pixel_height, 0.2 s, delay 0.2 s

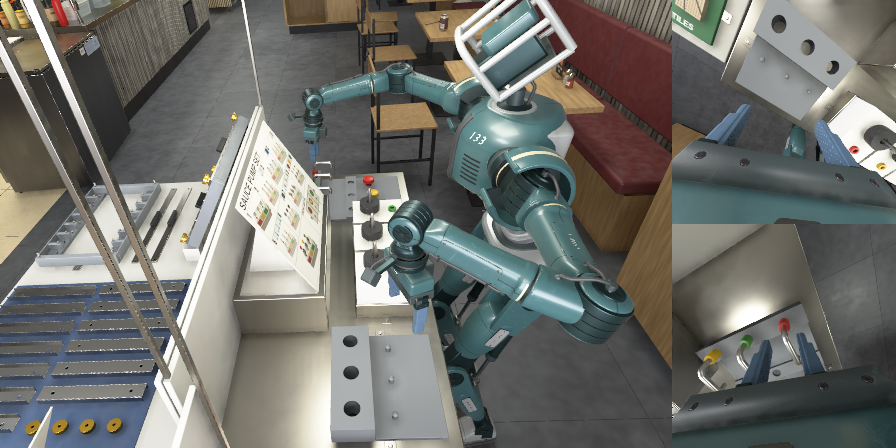R -122 771 1411, -5 100 0, 21 1 98, 36. L 98 662 581, 0 100 -1, -34 1 94, 90. Base. Camera 913, -4 61 79, 100 6 0

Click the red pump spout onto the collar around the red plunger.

R314157130 L405307251500500500500
